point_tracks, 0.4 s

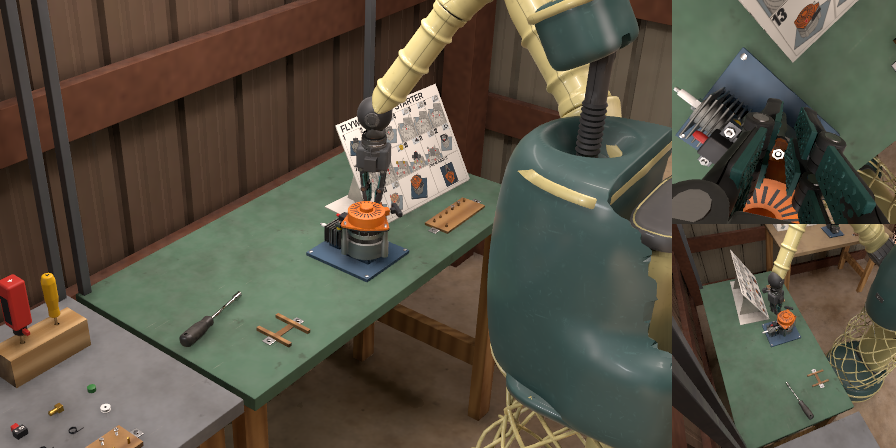R 95 -71 2399, 0 87 50, 97 12 -21, 15. Base. Camera 1279, 0 -86 -50
0: (372.8, 153.6, 2.339)
1: (365.4, 194.9, 2.402)
2: (378.6, 196.4, 2.395)
base: (0.000, 0.000, 0.000)

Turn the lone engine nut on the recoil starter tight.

0: (372.7, 152.0, 2.346)
1: (365.1, 193.2, 2.410)
2: (378.4, 194.7, 2.402)
base: (0.000, 0.000, 0.001)
